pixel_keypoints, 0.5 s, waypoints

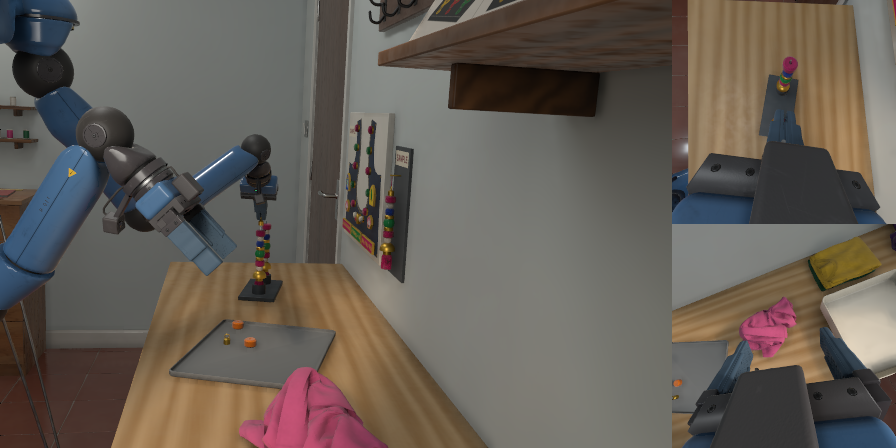R -166 43 908, 67 74 10, -3 16 -99, 94. L -205 -28 1789, -2 72 70, 100 6 -4, 3. Camera 515, 5 -99 -16

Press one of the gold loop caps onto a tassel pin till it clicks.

R322449500 L422447503427497502422496502
